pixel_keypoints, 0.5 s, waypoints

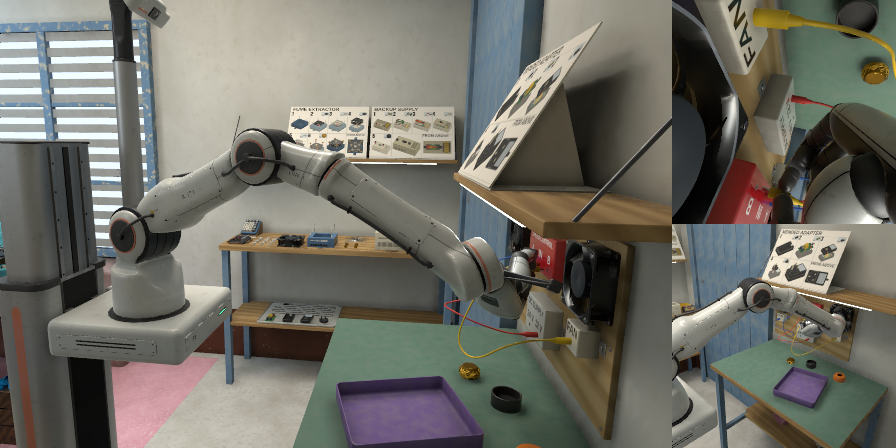R 400 89 931, 65 -41 64, 5 87 50, 0, tips 24 53 155, 26 78 157, 9 64 90, -15 61 80, -31 59 73. Base. Camera 1297, 1 -98 -18

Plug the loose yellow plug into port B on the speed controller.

R674607498698557498697569498t502521488i504480487m500500499r500500499l500501499 B500500500
